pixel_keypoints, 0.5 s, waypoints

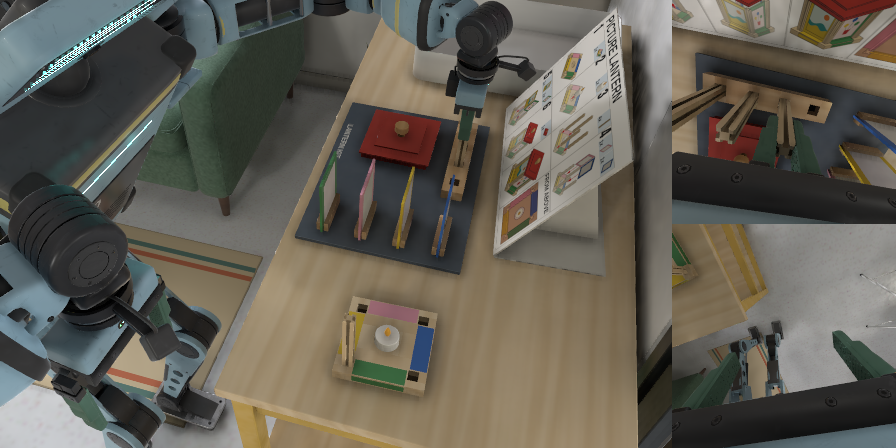R -216 151 684, 0 66 75, -39 69 -61, 110. L 238 -174 1207, 0 67 74, -27 71 -64, 15. Base. Camera 904, 0 -66 -75

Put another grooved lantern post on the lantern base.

R263616499 L643221430632317439633306432 B500500500
